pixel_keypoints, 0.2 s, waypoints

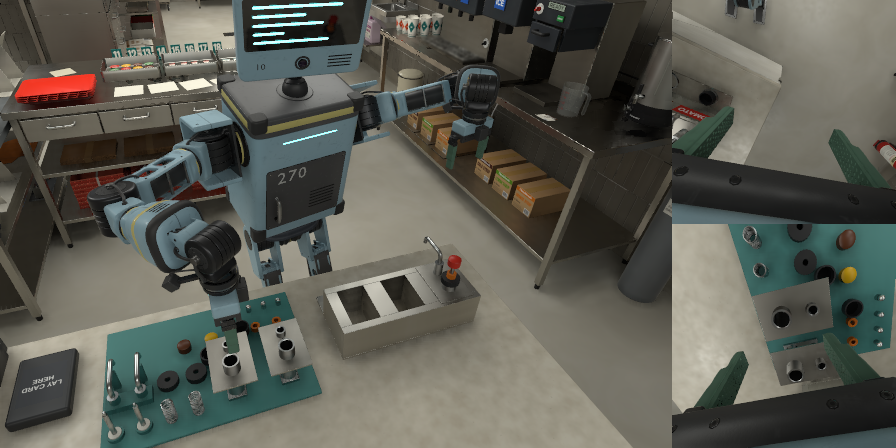R -210 204 867, -2 80 60, -33 -57 75, 87. L 373 -188 1273, -2 80 60, 84 -31 44, 110. Base. Camera 906, 2 -80 -60

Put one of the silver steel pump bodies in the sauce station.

R406592525416676539409636508 L636344500 B500500500
